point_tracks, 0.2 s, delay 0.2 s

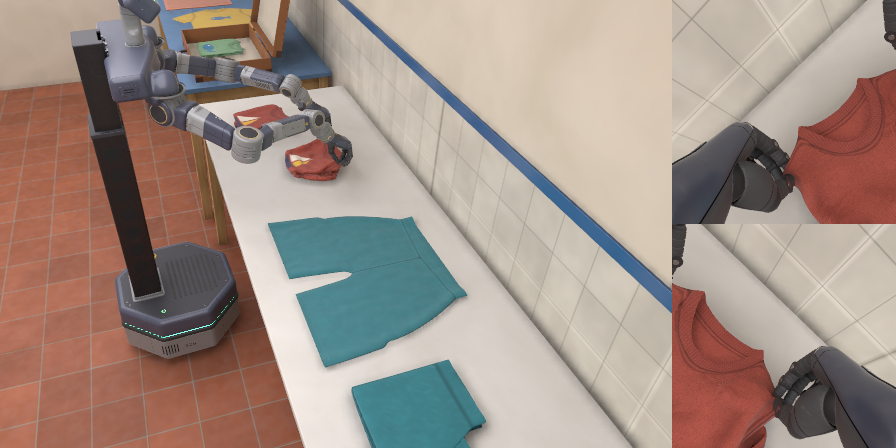R 10 -236 2183, -1 79 62, 89 -27 36, 0, tips 16 44 121, 21 58 124, 4 57 124, -13 55 122, -28 57 109. L -61 -364 2345, -1 78 62, -98 11 -17, 0, tips 16 -45 122, 21 -58 125, 4 -55 124, -12 -52 121, -27 -54 109. Base. Camera 1226, 1 -79 -62
0: (338.2, 131.7, 2.108)
1: (335.3, 160.6, 2.179)
2: (340.0, 159.4, 2.186)
3: (0.016, 0.044, 0.121)
4: (0.021, 0.058, 0.124)
5: (0.004, 0.057, 0.124)
6: (-0.013, 0.055, 0.122)
7: (-0.028, 0.057, 0.109)
10: (319.7, 105.3, 2.271)
11: (317.3, 132.7, 2.343)
12: (322.2, 132.2, 2.347)
13: (0.016, -0.045, 0.122)
14: (0.021, -0.058, 0.125)
15: (0.004, -0.055, 0.124)
16: (-0.012, -0.052, 0.121)
17: (-0.027, -0.054, 0.109)
base: (0.000, 0.000, 0.000)

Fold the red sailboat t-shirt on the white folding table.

0: (336.5, 129.7, 2.102)
1: (333.8, 158.7, 2.173)
2: (338.6, 157.5, 2.180)
3: (0.016, 0.052, 0.118)
4: (0.020, 0.053, 0.123)
5: (0.004, 0.056, 0.123)
10: (318.1, 103.4, 2.264)
11: (316.0, 131.0, 2.336)
12: (321.0, 130.5, 2.339)
13: (0.016, -0.054, 0.118)
14: (0.020, -0.049, 0.122)
15: (0.004, -0.053, 0.123)
16: (-0.013, -0.053, 0.121)
